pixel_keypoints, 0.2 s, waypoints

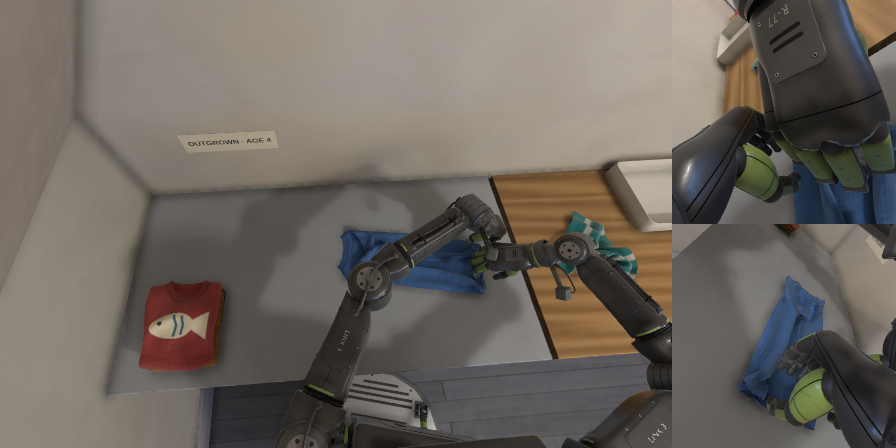R 414 139 881, -3 47 88, -98 -19 6, 37, tips 15 21 124, 21 72 125, 4 73 125, -13 73 121, -27 75 109. L 410 51 924, -4 44 90, -98 18 -13, 36, tips 15 -21 124, 21 -72 126, 4 -72 126, -12 -73 122, -28 -75 109. Base. Camera 920, 0 -46 -89

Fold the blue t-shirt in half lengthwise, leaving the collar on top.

R669550503656577504638572502t500500500m500500500r500500500l500500500 L662499505632528505652522505t500501500i500500500m500500500r500500500l500500500 B500500500
